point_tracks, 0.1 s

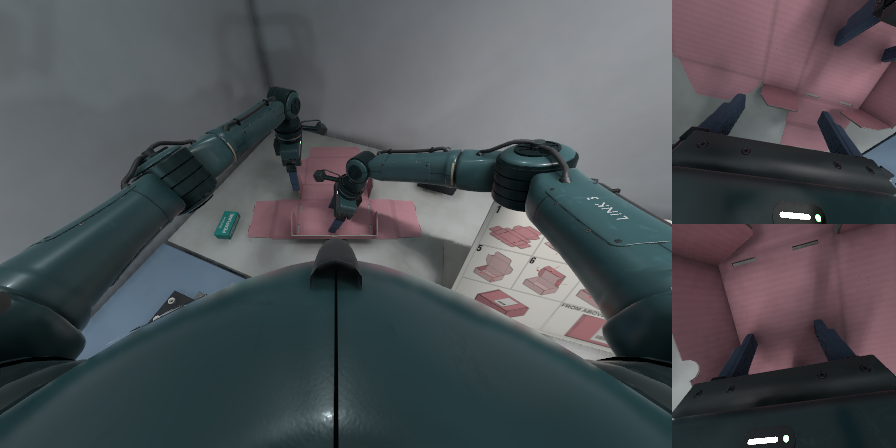R -10 -22 682, -34 53 78, -1 -83 56, 80. L -118 -153 682, 1 60 80, 5 80 -60, 102. Base. Head 0 56. Camera 569, 0 -56 -83
0: (346.9, 190.6, 0.589)
1: (331.8, 229.8, 0.654)
2: (331.6, 203.1, 0.710)
10: (289.3, 137.1, 0.585)
11: (294.9, 186.9, 0.645)
12: (297.2, 160.1, 0.718)
base: (0.000, 0.000, 0.000)
head: (0.000, 0.977)

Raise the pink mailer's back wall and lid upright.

0: (346.4, 194.5, 0.599)
1: (331.8, 232.4, 0.666)
2: (331.6, 205.8, 0.721)
10: (290.9, 146.2, 0.610)
11: (295.6, 193.3, 0.670)
12: (298.5, 166.8, 0.743)
